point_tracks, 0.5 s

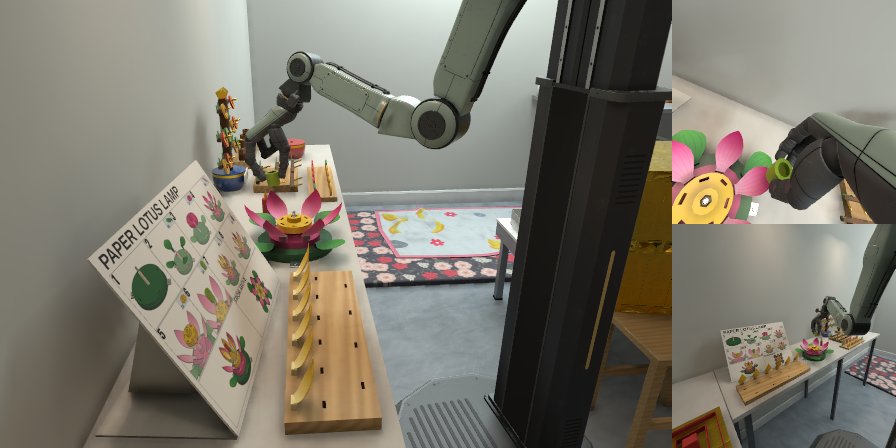R -159 -126 1234, 14 93 33, -97 6 25, 28, tips 20 31 148, 31 78 150, 8 78 150, -14 52 68. Base. Camera 517, 0 -92 -38
0: (261.3, 123.1, 1.195)
1: (279.8, 170.9, 1.228)
2: (261.7, 172.5, 1.240)
3: (0.020, 0.031, 0.148)
4: (0.031, 0.078, 0.150)
5: (0.008, 0.078, 0.150)
6: (-0.014, 0.052, 0.068)
base: (0.000, 0.000, 0.000)

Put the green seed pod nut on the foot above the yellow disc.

0: (289.5, 140.6, 1.123)
1: (298.4, 190.4, 1.174)
2: (285.0, 192.3, 1.163)
3: (0.021, 0.043, 0.145)
4: (0.030, 0.071, 0.148)
5: (0.008, 0.073, 0.148)
6: (-0.014, 0.051, 0.068)
